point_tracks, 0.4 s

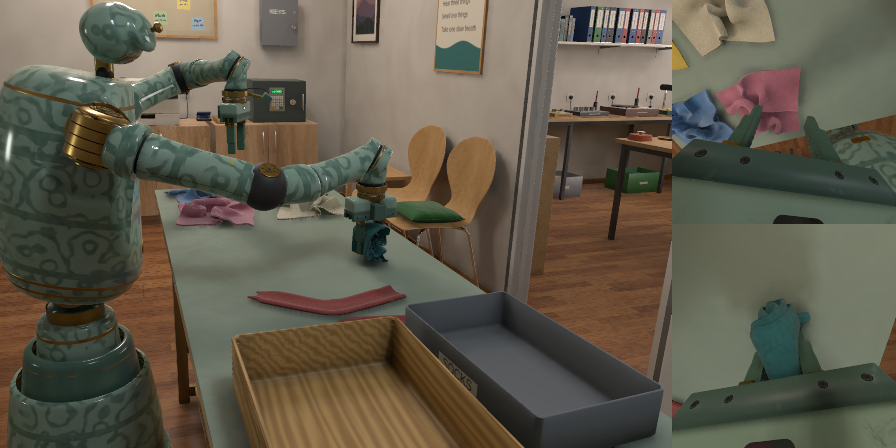R 75 54 1392, -3 95 30, 89 -11 44, 31. L -270 -208 1638, -2 96 28, -20 27 -94, 60. Base. Camera 469, 2 -96 -28
0: (370.1, 196.1, 1.356)
1: (358.0, 247.7, 1.381)
2: (377.2, 244.9, 1.403)
10: (234.4, 101.6, 1.604)
11: (230.3, 148.7, 1.600)
12: (240.6, 144.2, 1.675)
base: (0.000, 0.000, 0.000)

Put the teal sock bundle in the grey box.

0: (368.1, 177.4, 1.339)
1: (356.7, 229.9, 1.364)
2: (374.7, 227.5, 1.385)
10: (234.3, 101.6, 1.604)
11: (230.3, 148.7, 1.600)
12: (240.6, 144.2, 1.675)
